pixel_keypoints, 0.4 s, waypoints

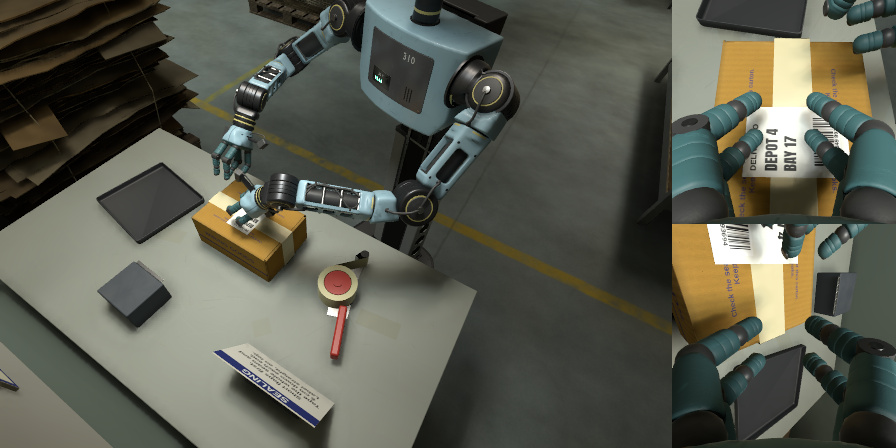R -304 -142 1014, -35 92 17, -37 3 -93, 34, tips 18 -25 131, 19 25 131, -19 25 131, -19 -25 131. L -257 -46 978, -62 12 77, 53 -66 53, 35, tips 19 26 131, 19 -26 131, -19 -27 131, -19 27 131. Base. Camera 914, 4 -61 -79

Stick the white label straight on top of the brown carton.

R380339491378404499362401492t500500500i500500500m500500500r500500500 L435458534421459533407480530t500501500i500500500m500501500r500500500 B500500500
